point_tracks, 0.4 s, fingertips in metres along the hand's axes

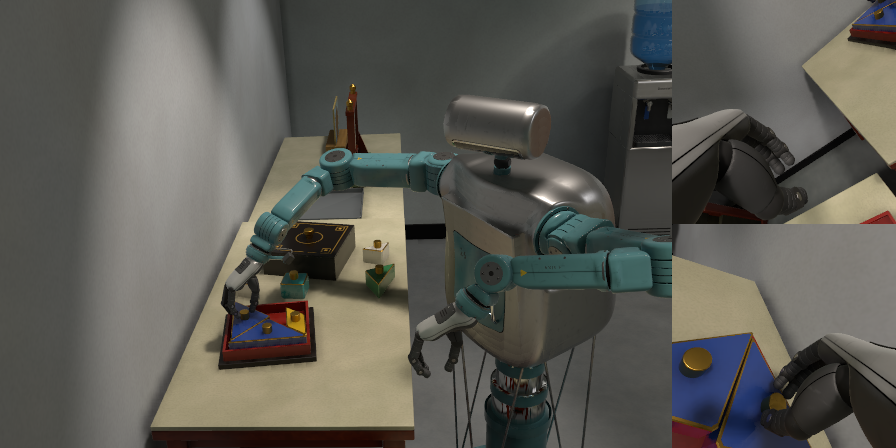R -234 220 1839, 6 91 41, -86 26 -45, 25, tips 15 27 125, 21 68 125, 4 67 126. L 189 266 1347, 6 91 41, 99 -9 5, 28, tips 15 -25 124, 21 -68 125, 4 -68 125. Base. Camera 1032, -6 -91 -41
0: (238.2, 267.7, 1.790)
1: (251.5, 306.5, 1.850)
2: (235.3, 312.0, 1.829)
3 thumb: (0.015, 0.027, 0.125)
4 index: (0.021, 0.068, 0.125)
5 middle: (0.004, 0.067, 0.126)
10: (436.0, 310.1, 1.298)
11: (448.5, 364.0, 1.348)
12: (423.3, 366.5, 1.346)
13 thumb: (0.015, -0.025, 0.124)
14 index: (0.021, -0.068, 0.125)
15 middle: (0.004, -0.068, 0.125)
base: (0.000, 0.000, 0.000)

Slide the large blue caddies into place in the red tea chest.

0: (238.6, 270.9, 1.794)
1: (250.7, 309.9, 1.852)
2: (236.8, 314.6, 1.834)
3 thumb: (0.015, 0.028, 0.124)
4 index: (0.021, 0.062, 0.125)
5 middle: (0.004, 0.063, 0.125)
10: (436.0, 310.1, 1.298)
11: (448.5, 364.0, 1.348)
12: (423.4, 366.5, 1.346)
14 index: (0.022, -0.068, 0.125)
